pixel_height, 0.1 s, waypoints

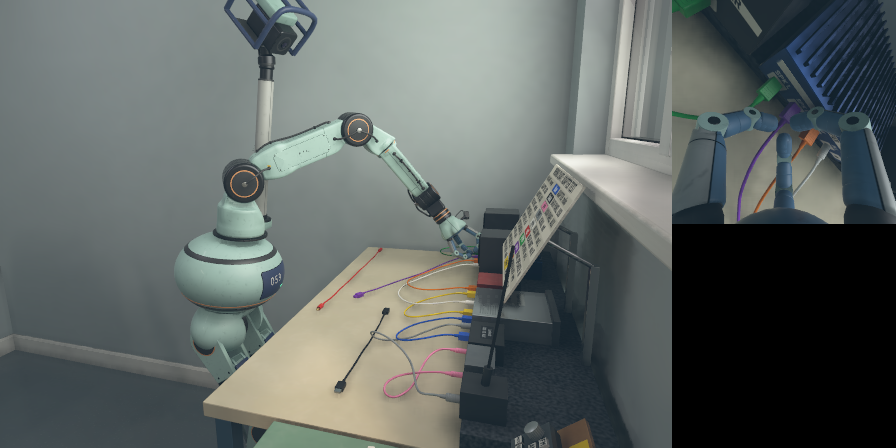R 448 437 1478, 59 77 -25, -5 -28 -96, 16, tips 0 -16 132, 14 8 133, -14 8 133. Base. Camera 487, -1 21 98, 100 3 0

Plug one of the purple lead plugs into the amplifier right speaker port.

R463244082500500500499t500500500i500500500m500500500 B500500500
